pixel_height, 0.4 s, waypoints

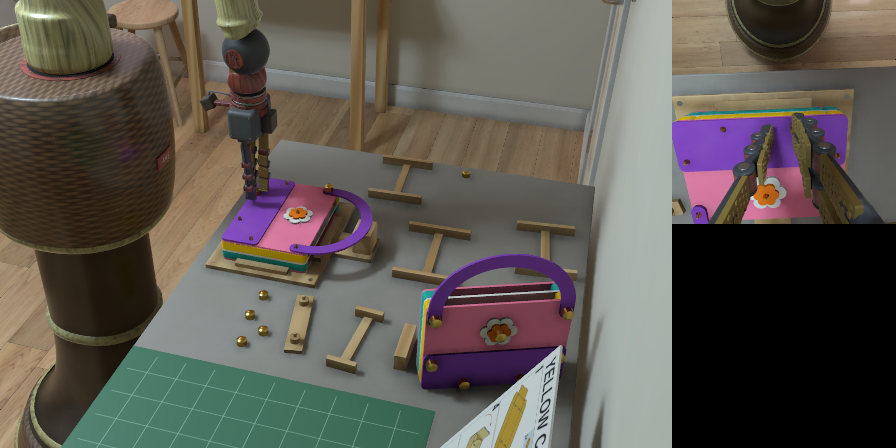R -155 884 1400, 0 100 2, 28 -2 96, 25. Base. Camera 973, 0 57 82, 100 0 0

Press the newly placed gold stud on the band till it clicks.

R253185088499500500499 B500500500
